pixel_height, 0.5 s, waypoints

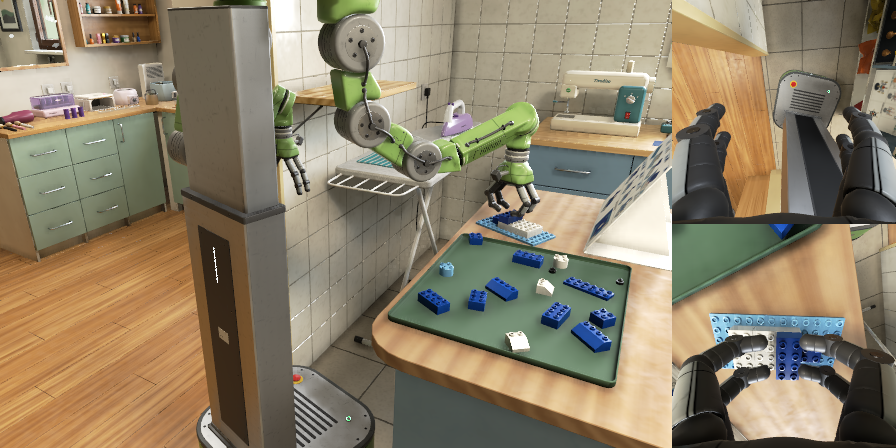R 467 497 1283, 0 100 0, -61 0 79, 31, tips 19 -23 130, 18 23 130, -18 23 130, -18 -23 130. L -163 471 1479, 0 100 0, 80 0 -59, 126, tips 18 74 147, 18 -74 147, -18 -74 147, -18 74 147. Base. Camera 549, 0 38 93, 100 1 0

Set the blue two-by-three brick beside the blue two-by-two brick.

R502223062500483501491t500503499i500496499m500496499r500504499 L284184077501501500500 B500500500
